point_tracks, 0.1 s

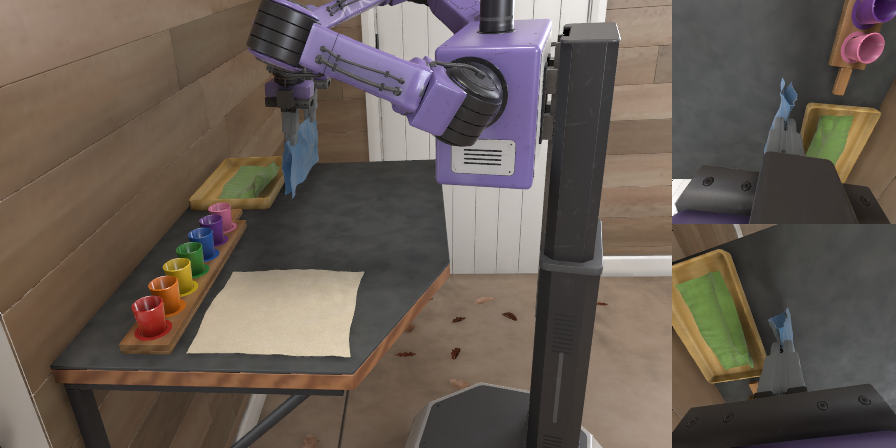R -63 -263 1423, 0 90 44, 98 8 -17, 2. L -97 -185 1265, 0 90 44, -98 -9 17, 2. Base. Camera 540, -8 -90 -42
0: (308.1, 65.0, 1.371)
1: (304.7, 114.9, 1.425)
2: (313.6, 115.3, 1.421)
10: (288.4, 81.9, 1.212)
11: (285.3, 137.2, 1.267)
12: (295.1, 137.8, 1.263)
base: (0.000, 0.000, 0.000)

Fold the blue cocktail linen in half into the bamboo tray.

0: (304.5, 64.7, 1.379)
1: (300.3, 114.3, 1.434)
2: (309.4, 114.9, 1.430)
10: (285.1, 81.3, 1.221)
11: (280.9, 136.2, 1.276)
12: (291.1, 137.0, 1.273)
